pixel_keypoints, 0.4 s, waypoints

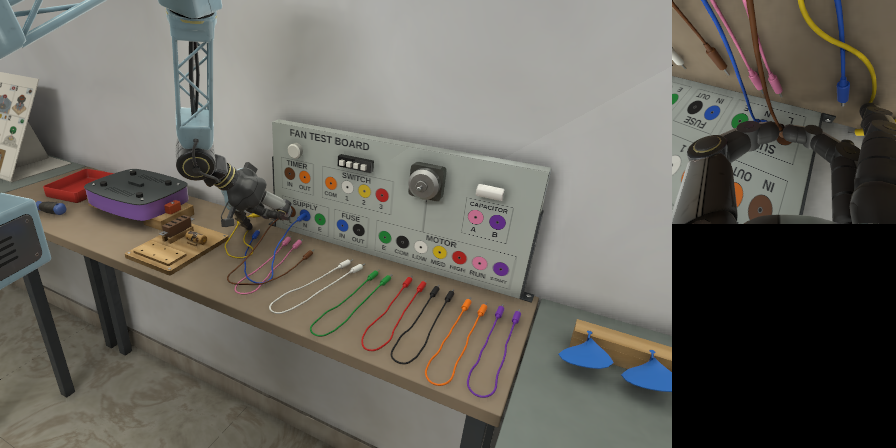R -145 -20 1218, 56 46 69, -77 -2 64, 4, tips 0 -18 161, 30 105 171, 0 9 160, -30 95 176. Camera 601, 2 -89 -45

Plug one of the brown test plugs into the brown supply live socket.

R413453514449488513444488509t500524483i500494503m500469476r500500500
